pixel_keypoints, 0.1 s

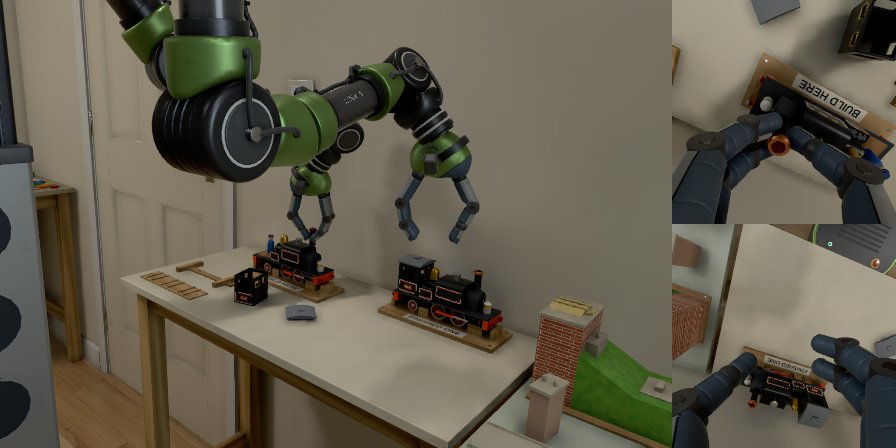R 153 11 843, -4 97 25, -96 -10 25, 46, tips 0 -32 145, 12 31 147, -12 31 147. L -54 21 1180, 0 97 23, -95 -7 30, 3, tips 0 11 145, 12 -10 146, -12 -9 146. Base. Camera 452, 4 -97 -25

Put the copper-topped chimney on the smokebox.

R603394500616512500576505499t500501500i500500500m500500500 L474431503471512502477513503t500496498i500503499m500501499 B500500500
